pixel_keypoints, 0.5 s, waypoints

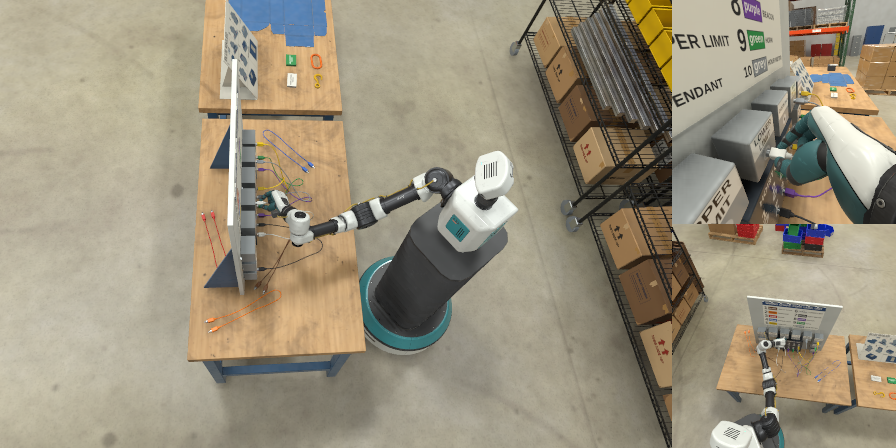R -296 -86 1902, -77 12 62, 0 -98 20, 1, tips 12 35 123, 16 58 126, 7 45 63, -10 43 56, -22 41 51. Base. Camera 1968, 12 -45 -88

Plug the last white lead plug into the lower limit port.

R448460501427469502427465500t508532485i507465480m500500500r500500500l500500500 B500500501
